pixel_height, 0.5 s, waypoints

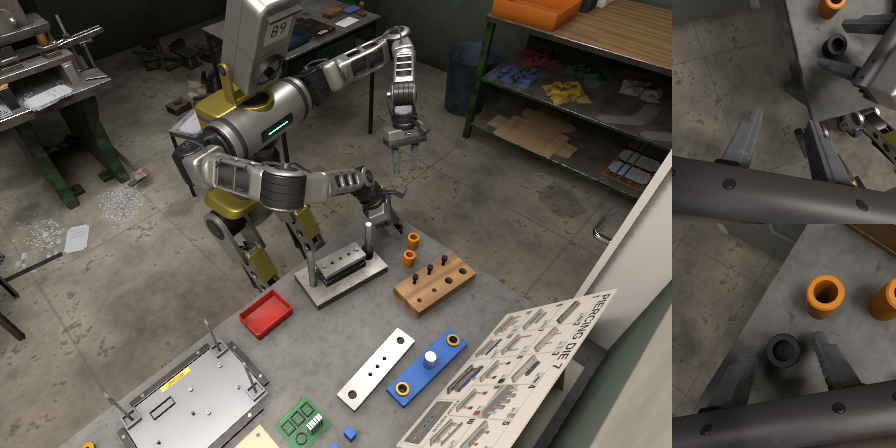R 144 906 838, 53 85 -2, -4 0 -100, 56. L 174 793 970, 7 97 -25, -95 0 -30, 43. Base. Camera 935, -2 73 69, 100 3 0

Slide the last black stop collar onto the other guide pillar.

R396226029500500500464 B500500500
